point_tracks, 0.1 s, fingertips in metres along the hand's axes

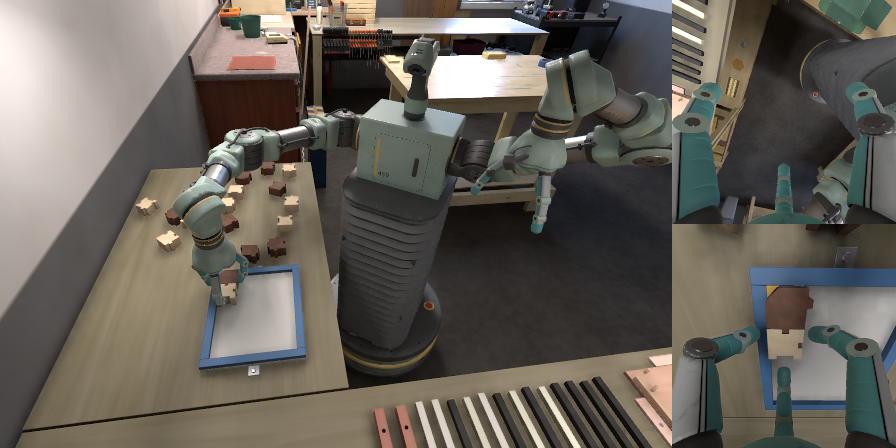R -265 147 821, -2 75 66, 93 25 -26, 62, tips 0 -39 146, 34 20 147, -33 19 146. L 371 -49 713, -3 76 65, -89 -31 33, 142, tips 0 82 147, 71 -41 147, -71 -41 147. Base. Camera 703, 3 -76 -64
0: (211.9, 249.5, 0.742)
1: (208.1, 279.9, 0.832)
2: (237.6, 290.3, 0.811)
3 thumb: (0.000, -0.039, 0.146)
4 index: (0.034, 0.020, 0.147)
5 middle: (-0.033, 0.019, 0.146)
10: (539.9, 146.2, 0.635)
11: (475.6, 188.4, 0.740)
12: (559.8, 211.0, 0.686)
13 thumb: (0.000, 0.082, 0.147)
14 index: (0.071, -0.041, 0.147)
15 middle: (-0.071, -0.041, 0.147)
base: (0.000, 0.000, 0.000)

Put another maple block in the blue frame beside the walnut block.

0: (211.7, 249.1, 0.742)
1: (208.0, 279.6, 0.832)
2: (237.3, 289.9, 0.811)
4 index: (0.034, 0.020, 0.146)
5 middle: (-0.034, 0.019, 0.146)
10: (539.8, 146.1, 0.636)
11: (475.5, 188.3, 0.740)
12: (559.8, 210.9, 0.686)
